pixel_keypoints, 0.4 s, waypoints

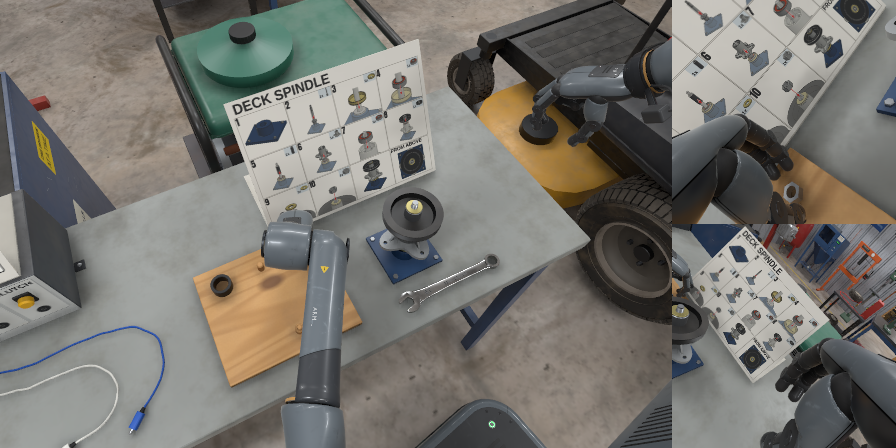R 372 -159 723, 1 52 86, -73 -58 36, 44, tips 17 17 123, 26 77 125, 6 77 125, -13 40 67. L -66 47 893, 1 53 85, 6 85 -53, 35, tips 17 -21 124, 26 -72 125, 6 -73 124, -13 -40 67. Base. Camera 822, -1 -52 -85

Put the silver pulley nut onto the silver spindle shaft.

R755270500736371501703344499t500500500i500499500m500500500r500500500 L464489508469551510468520506t500497499i500501500m500502500r500500500 B500500500
